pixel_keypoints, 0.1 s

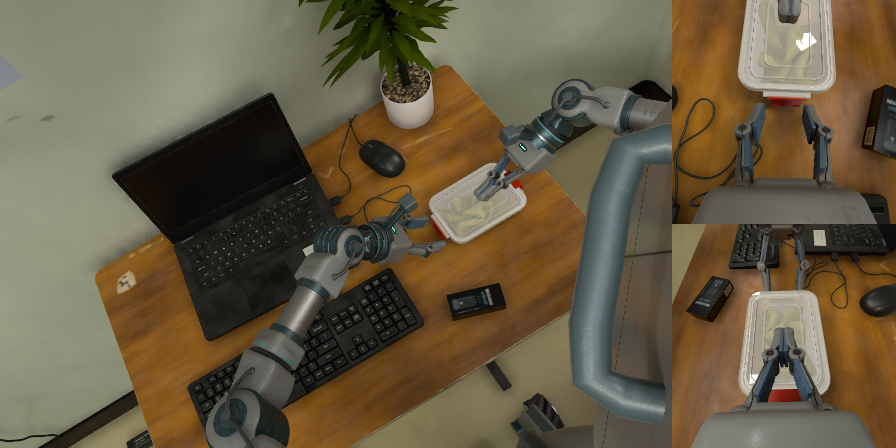R 271 -58 1101, -59 65 47, -47 -75 46, 0. L 173 20 1129, 77 -8 64, 47 75 -48, 49. Camera 1072, -22 -42 -88

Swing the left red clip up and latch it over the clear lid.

R694388508651465508642450511 L548522505603534505583493505
